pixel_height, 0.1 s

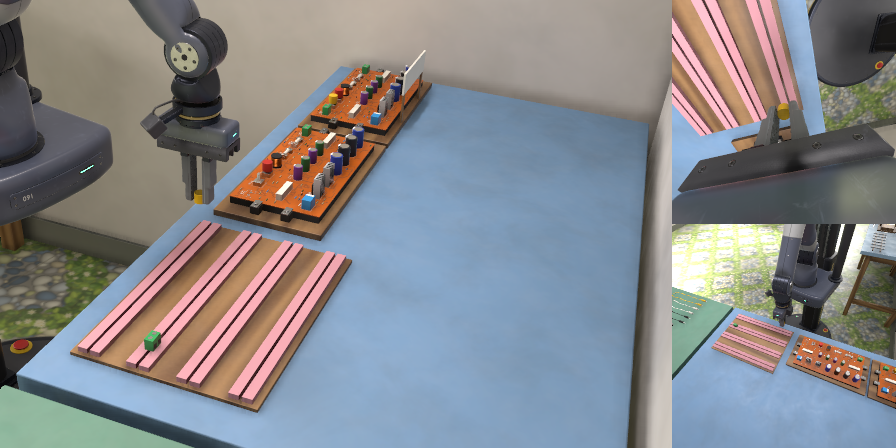R -166 610 1072, 0 100 -1, -94 0 34, 17. Base. Camera 696, 3 52 85, 100 -6 0

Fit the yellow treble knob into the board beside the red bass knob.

R218175092500500500483 B500500500
